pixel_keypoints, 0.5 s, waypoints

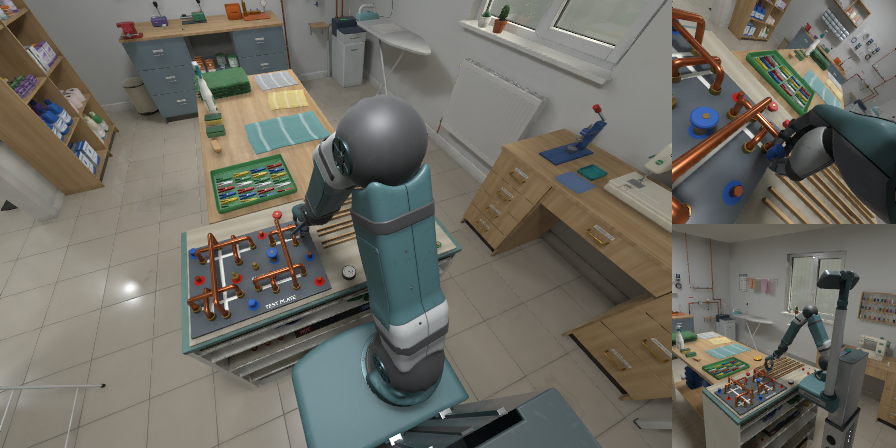R -108 20 837, 0 62 79, -45 -70 55, 14, tips 15 32 124, 24 63 125, 6 59 125. Base. Head -21 51. Camera 792, 0 -62 -78

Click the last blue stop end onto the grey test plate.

R469504519474540521471533512t502514496i499491498m500494497 B500500500
